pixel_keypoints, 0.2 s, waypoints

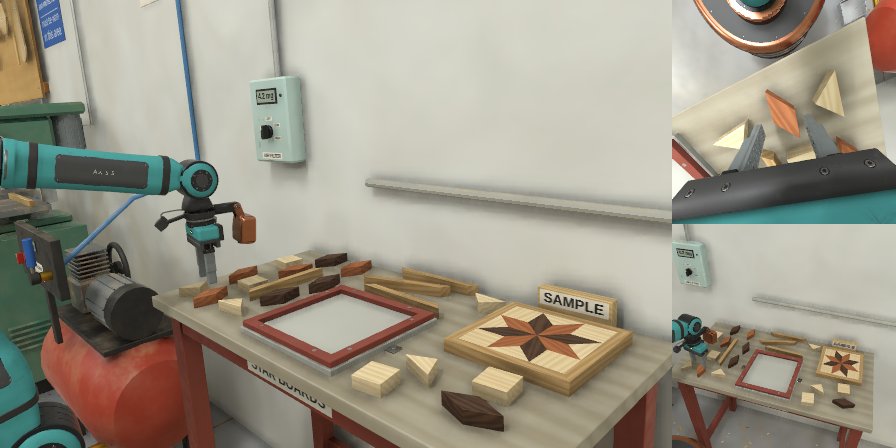R -296 117 1260, 7 97 22, -49 -16 86, 55. Camera 1291, -7 -97 -22

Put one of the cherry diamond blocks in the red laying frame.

R366509503378589502368578503
